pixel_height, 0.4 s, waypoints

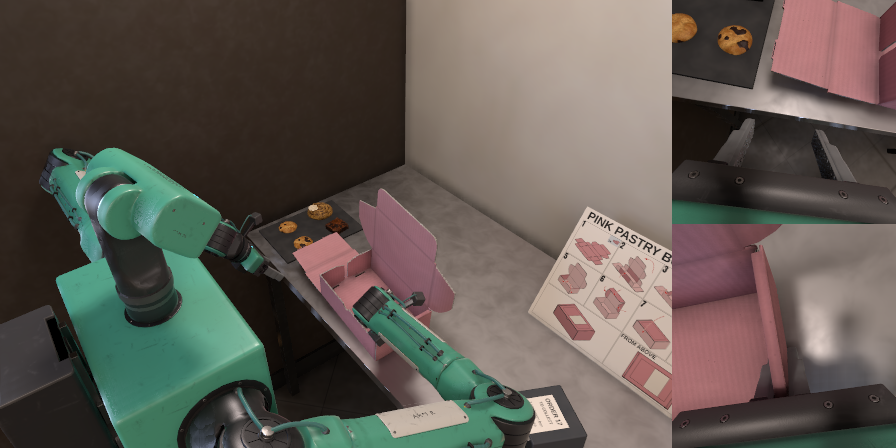R 82 1059 911, 28 90 33, 53 14 -84, 9. L -242 1017 1148, 48 81 33, 55 1 -83, 68. Base. Camera 1083, -4 61 79, 100 7 0

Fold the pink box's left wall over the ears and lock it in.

R399340023501500500491 L284269027506500491500 B500500500
